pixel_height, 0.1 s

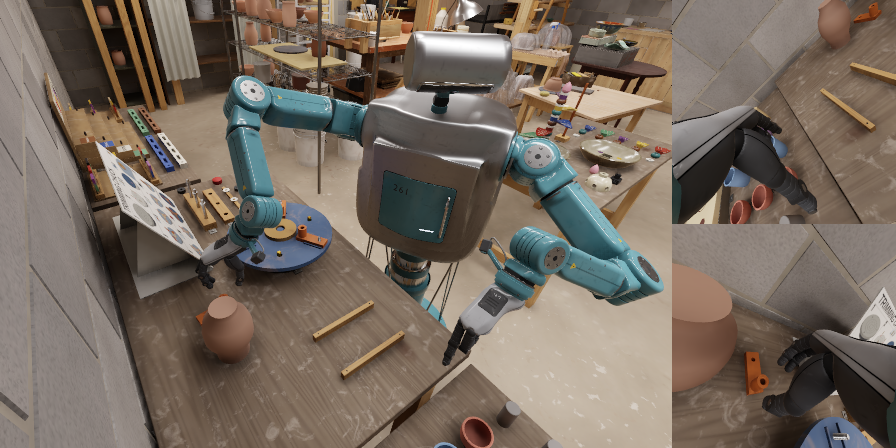R -247 614 560, 0 100 1, -100 0 -3, 50, tips 15 14 124, 24 79 125, 6 79 125. L 269 573 379, 0 100 0, 77 0 63, 72, tips 15 12 123, 16 -106 124, 6 -44 74. Base. Camera 706, 2 61 79, 100 -3 0

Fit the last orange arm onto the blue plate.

R223284083500505500499t500500500i500500500m500500500 L465342133500500500499t500499501i500501500m500500501 B500500500
